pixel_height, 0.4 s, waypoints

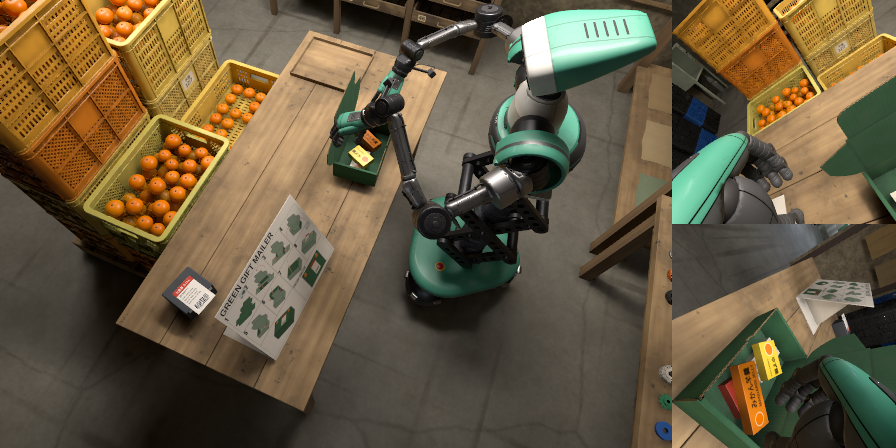R 183 1240 1127, -35 93 15, -30 4 -95, 28, tips 15 25 124, 21 69 125, 4 69 125, -13 69 122, -27 71 109. L 51 1062 836, 0 100 1, 97 0 -26, 31, tips 15 -24 124, 21 -70 125, 4 -70 125, -12 -71 122, -28 -73 109. Base. Camera 1409, 1 89 46, 100 -1 0

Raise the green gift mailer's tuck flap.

R382105169500500500499t500500500i500500500m500500500r500500500l500501500 L349137347500500500499t500500500i500500500m500500500r500500500l500500500 B508522458
